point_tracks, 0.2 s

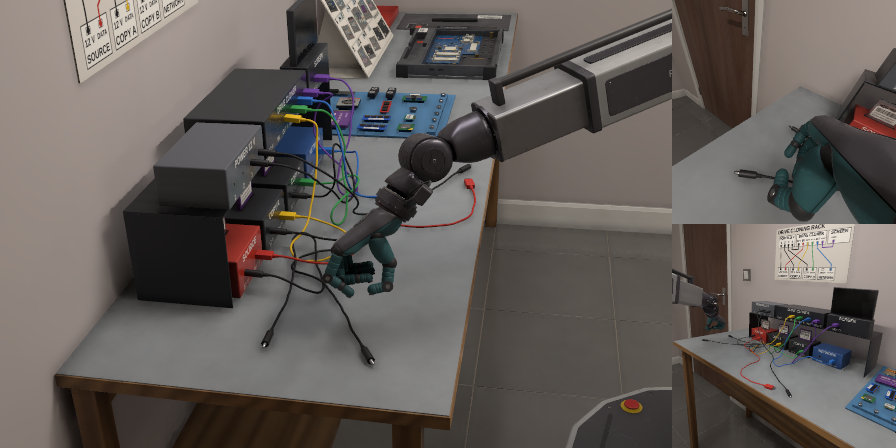R 38 111 1325, 8 100 5, -100 8 1, 4, tips 17 31 104, 18 65 105, 7 36 87, -8 31 78, -19 32 70. Base. Camera 777, -4 -89 -46
0: (354.2, 217.2, 1.319)
1: (369.1, 297.3, 1.325)
2: (352.7, 298.6, 1.326)
3: (0.017, 0.031, 0.104)
4: (0.018, 0.065, 0.105)
5: (0.007, 0.036, 0.087)
6: (-0.008, 0.031, 0.078)
7: (-0.019, 0.032, 0.070)
base: (0.000, 0.000, 0.000)

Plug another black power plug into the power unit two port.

0: (353.6, 231.8, 1.307)
1: (374.1, 311.0, 1.316)
2: (357.7, 313.9, 1.313)
4: (0.017, 0.065, 0.105)
7: (-0.018, 0.032, 0.071)
